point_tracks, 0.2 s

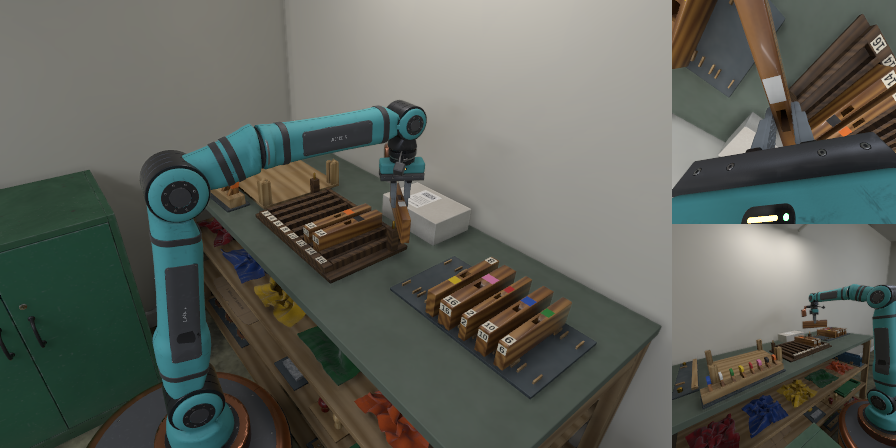R 170 -58 1174, 2 86 51, -100 2 0, 21. Base. Camera 1610, -1 -86 -51
0: (401.0, 159.4, 1.113)
1: (406.3, 201.2, 1.174)
2: (390.8, 201.5, 1.174)
base: (0.000, 0.000, 0.000)

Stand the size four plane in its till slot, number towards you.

0: (381.3, 151.9, 1.152)
1: (383.2, 192.2, 1.217)
2: (376.6, 193.5, 1.211)
